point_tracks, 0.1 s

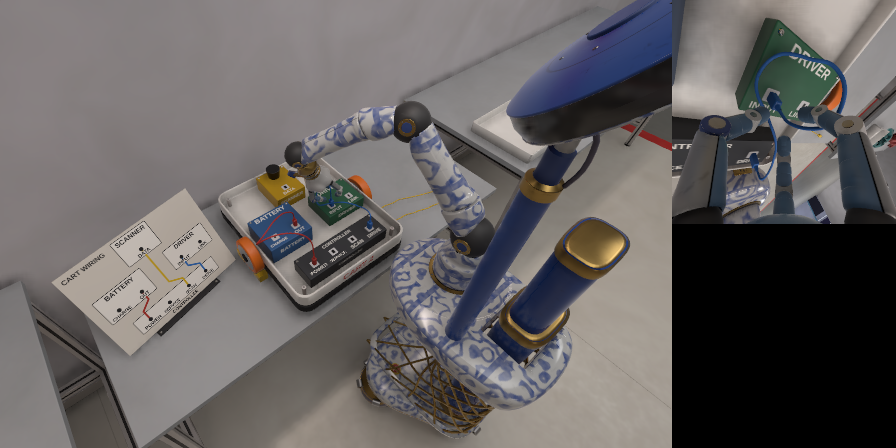R -23 -106 1255, 33 34 88, 69 -72 2, 38, tips 0 -27 147, 23 13 147, -23 13 147. Base. Camera 1824, 1 -64 -76
0: (314.6, 175.4, 1.150)
1: (322.3, 197.7, 1.255)
2: (334.1, 185.3, 1.256)
3: (0.000, -0.027, 0.147)
4: (0.023, 0.013, 0.147)
5: (-0.023, 0.013, 0.147)
base: (0.000, 0.000, 0.000)

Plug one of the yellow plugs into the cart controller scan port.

0: (314.4, 167.5, 1.123)
1: (322.4, 191.1, 1.228)
2: (334.4, 178.3, 1.229)
4: (0.023, 0.014, 0.147)
5: (-0.023, 0.014, 0.147)
